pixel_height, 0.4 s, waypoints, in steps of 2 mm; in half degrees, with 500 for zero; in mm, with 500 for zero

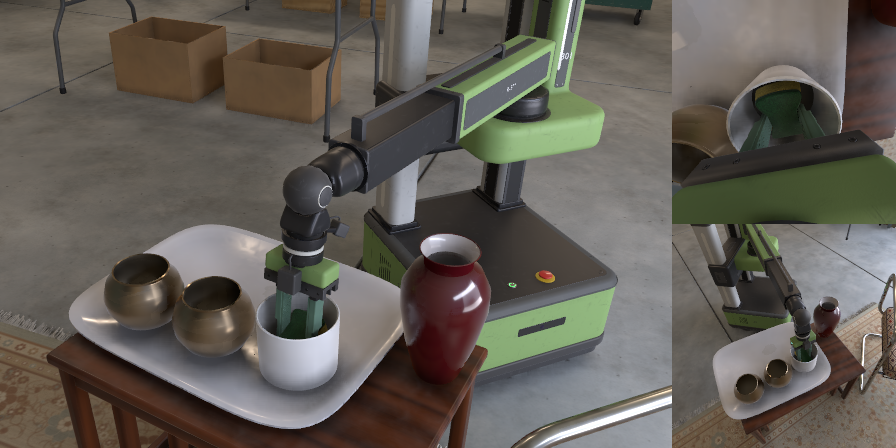R -52 735 881, -7 99 -11, 86 0 -52, 43. Camera 1253, 1 51 86, 100 -2 0

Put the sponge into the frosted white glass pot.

R296351241499500500497
